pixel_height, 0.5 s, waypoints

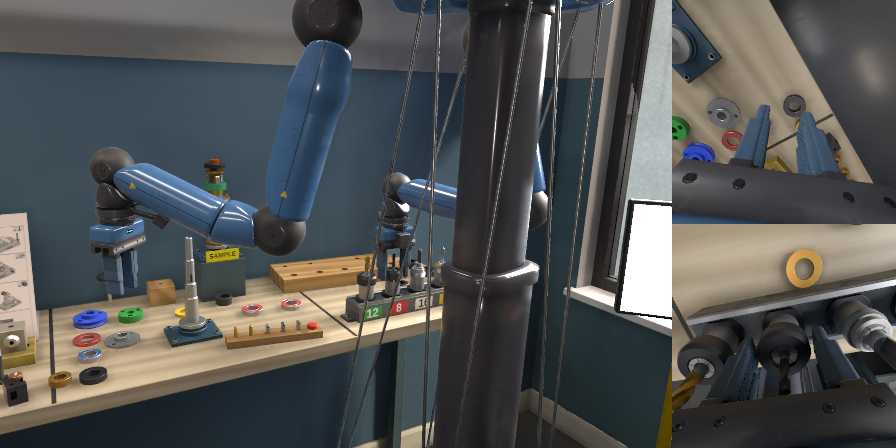R 156 444 1306, 0 100 0, 89 0 46, 57. L -400 359 956, 0 100 0, -27 0 -96, 30. Base. Camera 548, 0 24 97, 100 -2 0

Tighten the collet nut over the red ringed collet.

R392272104500485500482 L122284190 B500500500
